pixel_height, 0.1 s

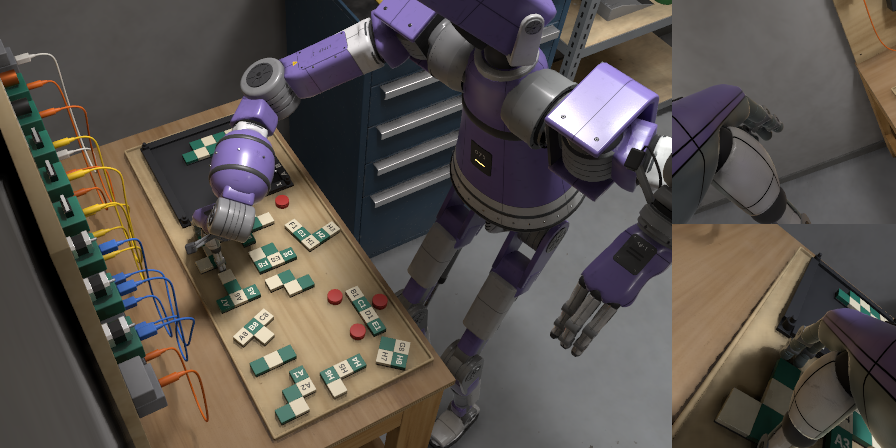R -225 1238 943, -1 100 1, -48 -1 88, 90, tips 15 -6 125, 24 99 126, 6 99 125, -10 40 66. L 347 826 538, 0 100 0, 76 0 65, 96, tips 15 12 123, 21 -106 124, 4 -106 125, -13 -107 122. Base. Camera 1260, 2 77 63, 100 -2 0

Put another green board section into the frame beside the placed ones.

R210247021500500500488t500508500i500495500m500495500r500501499 L589308433
